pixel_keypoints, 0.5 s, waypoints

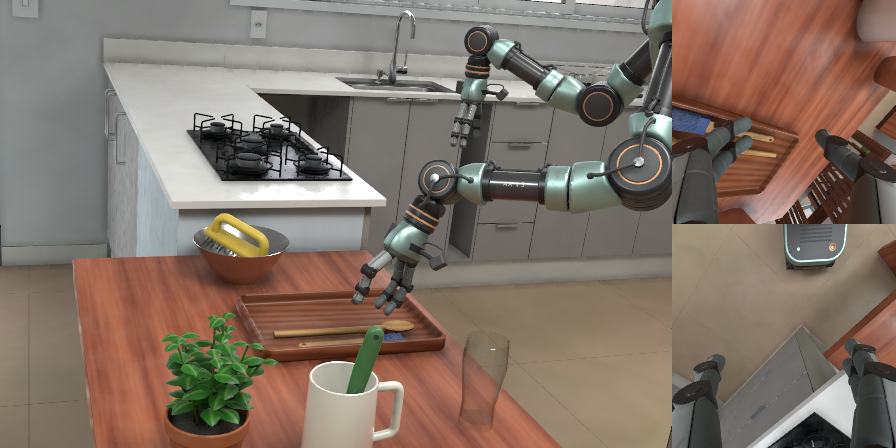R 326 -215 2104, -9 94 32, -44 25 -86, 126, tips 0 -75 146, 12 74 147, -12 74 147. L 63 131 1471, -50 86 11, -55 -22 -81, 69, tips 0 44 146, 12 -43 147, -12 -43 147. Camera 721, 9 -94 -31

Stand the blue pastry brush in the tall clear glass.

R637296500639362500621376500 L565517552526604580572610551t500500499i500500500m500500499
